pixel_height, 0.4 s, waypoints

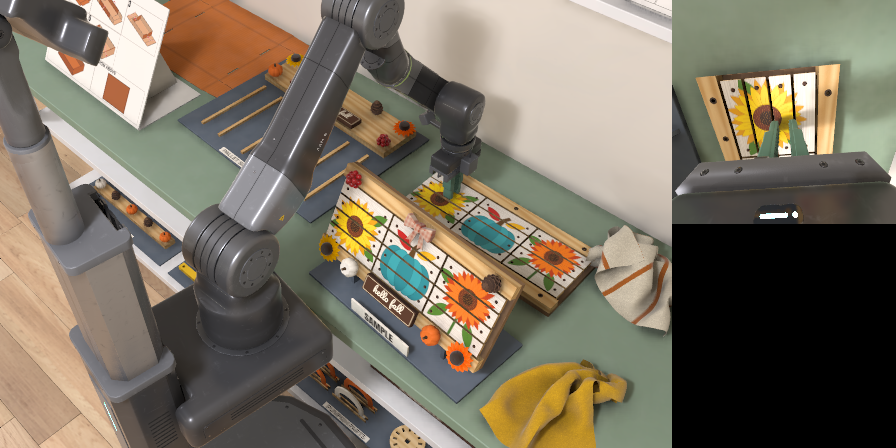R 224 1182 1197, 1 100 -1, 70 0 72, 14. Base. Camera 1229, -1 73 68, 100 2 0

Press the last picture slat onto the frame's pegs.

R450195029
